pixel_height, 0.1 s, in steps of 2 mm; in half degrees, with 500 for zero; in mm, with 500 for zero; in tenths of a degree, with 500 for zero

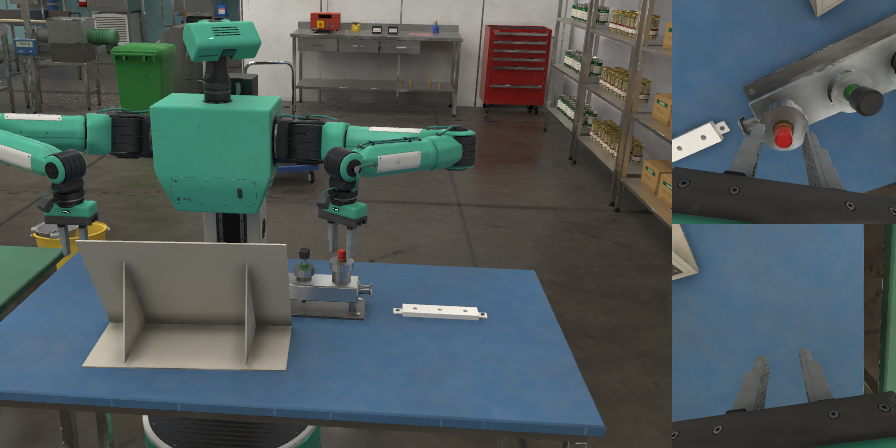R -614 662 1593, 1 100 0, -100 1 8, 33. L 25 637 1564, 0 100 -1, -77 0 64, 41. Base. Camera 1634, 1 34 94, 100 -2 0

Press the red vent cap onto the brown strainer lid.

R075249486 L343243504500500500500 B500500500
